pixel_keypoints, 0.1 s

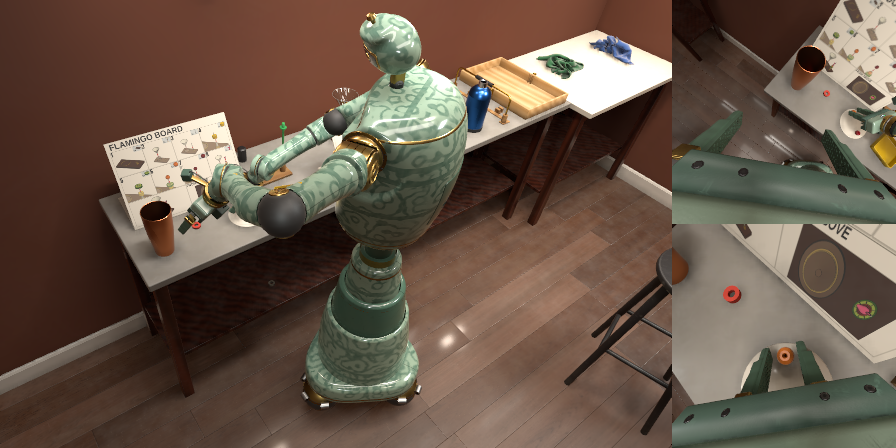R -364 -65 1839, -58 59 56, -3 -70 71, 34. L -366 -21 1374, -54 38 75, 49 -59 65, 110. Base. Camera 1289, 6 -72 -69

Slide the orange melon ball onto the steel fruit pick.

R414442503397481503398466503 L378458500 B500500500
